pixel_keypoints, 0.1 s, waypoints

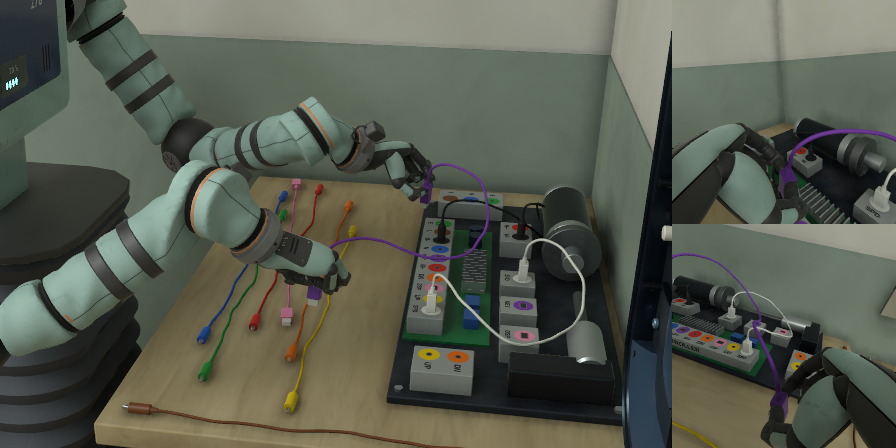R -23 77 1149, 10 56 82, 97 14 -21, 5, tips 15 26 90, 15 50 92, 5 38 53. L 131 -45 1346, 66 74 12, -41 49 -77, 5, tips 15 -26 91, 15 -50 92, 6 -37 53. Base. Camera 1484, 1 -92 -40

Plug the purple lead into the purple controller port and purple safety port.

R476516504480586507496589509t502519489i504483488m500500500 L539383505596476507599467505t502481490i504518488m500500500 B500500500
